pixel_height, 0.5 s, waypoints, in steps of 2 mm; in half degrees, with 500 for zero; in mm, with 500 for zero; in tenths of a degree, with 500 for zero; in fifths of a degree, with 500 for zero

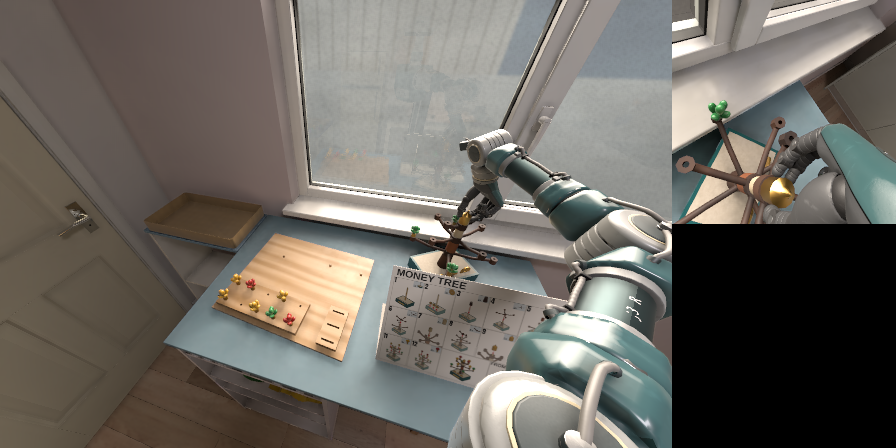R 403 428 549, -32 95 -3, 94 32 9, 28, tips 15 25 124, 24 68 125, 6 69 125, -10 40 66, -21 39 59. Base. Head -30 40. Camera 1617, 0 64 76, 100 0 0

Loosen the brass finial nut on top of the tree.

R466214594500494500481t504534487i498485494m500484493r500500495l501501497 B500500500
